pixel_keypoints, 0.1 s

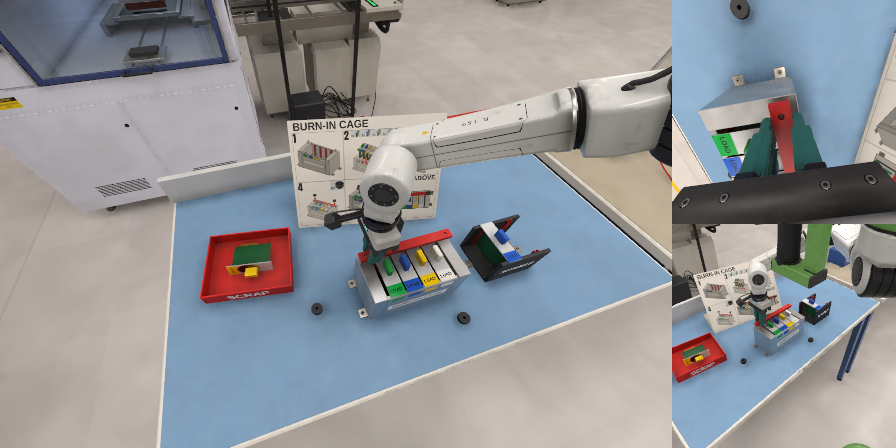R 80 64 581, 0 59 81, -30 -77 56, 21. Base. Camera 649, 0 -59 -81

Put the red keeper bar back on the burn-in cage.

R541498517536553520531536509 B500500500
